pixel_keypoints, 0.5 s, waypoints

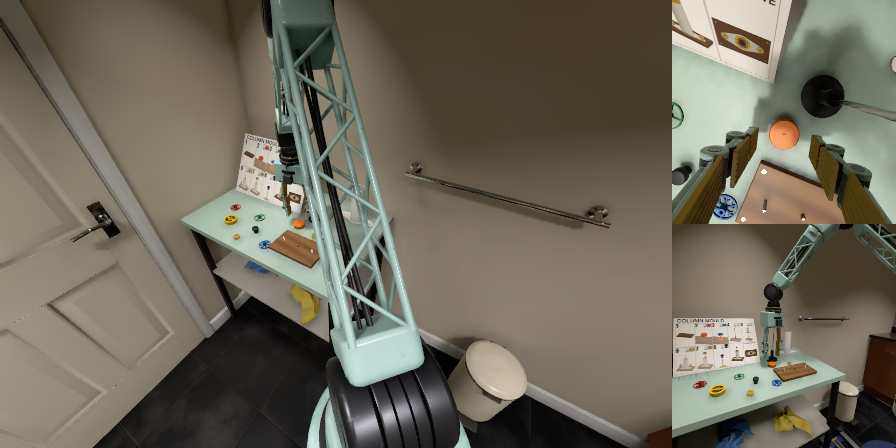R -165 -53 1107, 0 77 63, 96 18 -21, 73. Camera 740, 0 -77 -63

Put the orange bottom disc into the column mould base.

R459460529452491527472496527
